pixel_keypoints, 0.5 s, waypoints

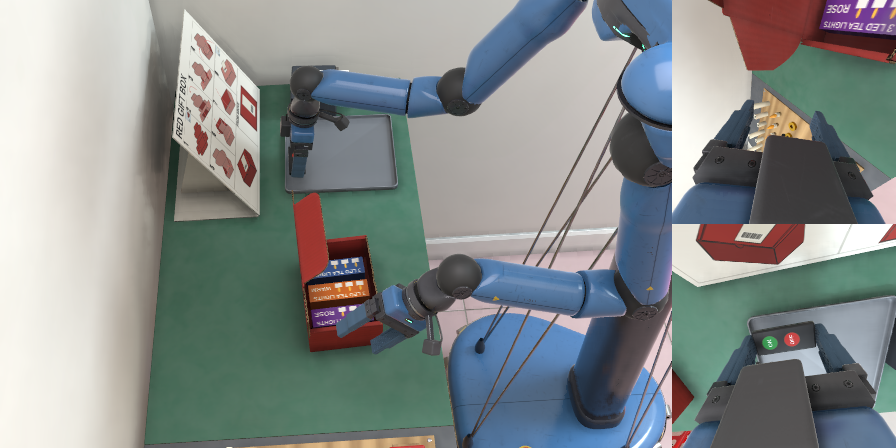R -89 -153 2033, -13 63 76, -6 -77 63, 84. L 44 201 1585, -72 51 47, 68 40 61, 82. Base. Camera 1529, -3 -64 -77

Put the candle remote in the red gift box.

R488356452483439455480391454 L574619500 B500500500
